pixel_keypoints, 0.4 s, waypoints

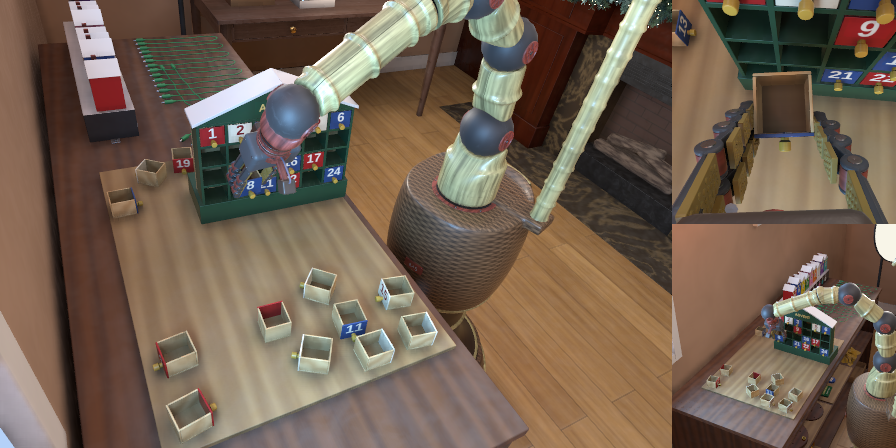R -174 -87 981, -39 30 87, 84 -27 47, 49. Camera 778, 11 -75 -65

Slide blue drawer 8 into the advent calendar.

R432375522403418521430407518
